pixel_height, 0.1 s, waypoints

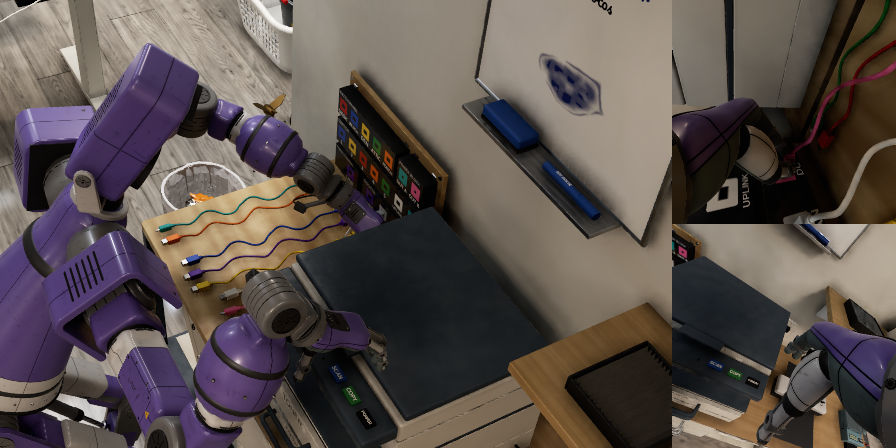R 54 1216 917, 0 100 0, 92 0 38, 96, tips 15 -12 123, 21 106 124, 4 106 125, -13 107 122. L 177 1590 1544, 62 71 33, -47 0 88, 2, tips 15 -33 124, 16 -56 126, 7 -45 64, -10 -43 56. Base. Camera 1675, 3 71 70, 100 -4 0

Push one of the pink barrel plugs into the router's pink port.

R335362459500500500500 L387235086500507500498t502485495i502514495m500500500r500500500 B500500500
